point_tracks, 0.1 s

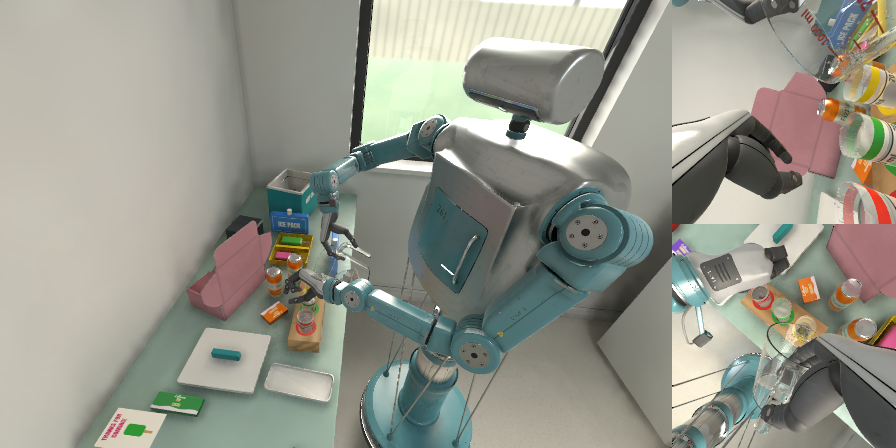R 38 81 961, 74 66 14, -66 66 35, 42, tips 16 20 124, 21 77 125, 4 77 125. L -132 205 886, -73 58 36, 50 81 -31, 6, tips 15 -32 124, 16 -62 125, 6 -44 74. Base. Camera 837, 4 -82 -57
0: (318.4, 223.6, 0.944)
1: (354.0, 242.8, 0.950)
2: (340.5, 255.4, 0.972)
3: (0.016, 0.020, 0.124)
4: (0.021, 0.077, 0.125)
5: (0.004, 0.077, 0.125)
10: (318.6, 272.5, 0.842)
11: (291.0, 298.5, 0.881)
12: (286.8, 290.4, 0.890)
13: (0.015, -0.032, 0.124)
14: (0.016, -0.062, 0.125)
15: (0.006, -0.044, 0.074)
base: (0.000, 0.000, 0.000)

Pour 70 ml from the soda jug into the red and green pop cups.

0: (314.4, 224.6, 0.943)
1: (349.6, 243.4, 0.948)
2: (340.2, 253.5, 0.966)
3: (0.018, 0.048, 0.115)
4: (0.021, 0.059, 0.122)
5: (0.004, 0.066, 0.123)
10: (318.6, 272.5, 0.842)
11: (291.0, 298.5, 0.881)
12: (286.8, 290.3, 0.890)
13: (0.015, -0.031, 0.125)
15: (0.006, -0.043, 0.074)
